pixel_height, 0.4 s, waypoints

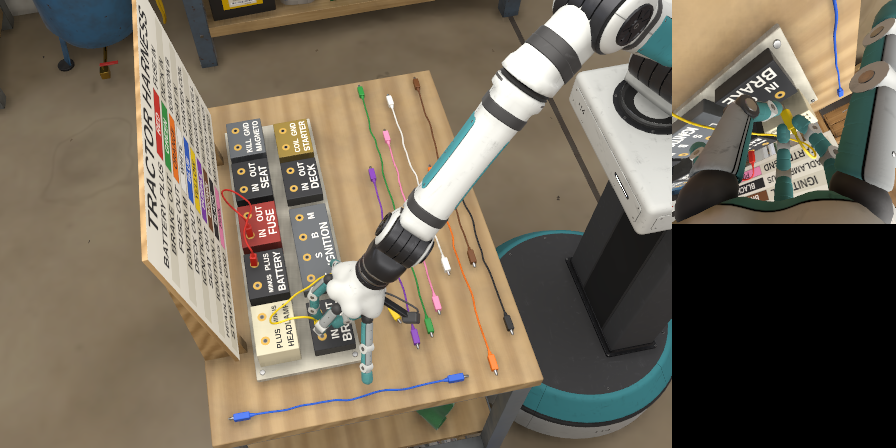R -66 1083 510, -49 86 -12, -84 -51 -21, 20, tips 0 -17 146, 112 -37 130, 11 14 147, -11 14 147, -112 -36 130. Base. Camera 1171, -4 84 55, 100 5 0

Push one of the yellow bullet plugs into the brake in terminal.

R327323079498506505485t500500501i502499498m485498495r513499495l498500499 B500500500
